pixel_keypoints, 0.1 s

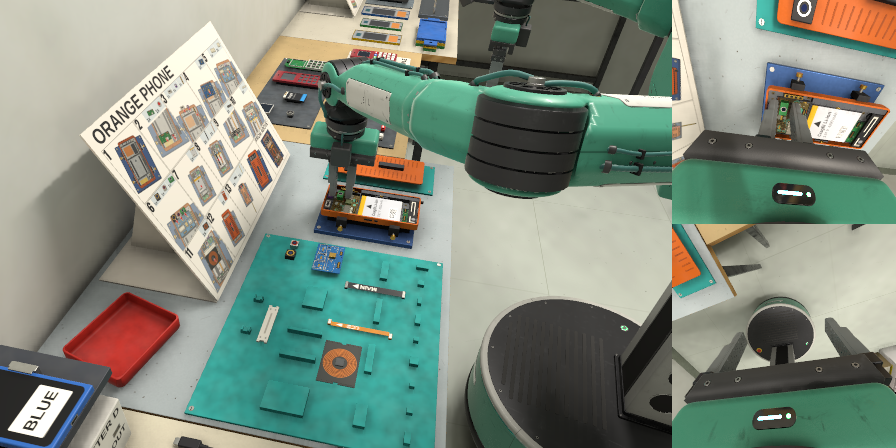R 328 -304 1087, -5 76 64, 34 -59 73, 110. L 9 -63 951, -6 76 64, 98 16 -11, 18. Base. Camera 1406, 6 -76 -64

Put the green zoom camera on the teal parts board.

R671194500 L509361501509448501499445499 B500500500
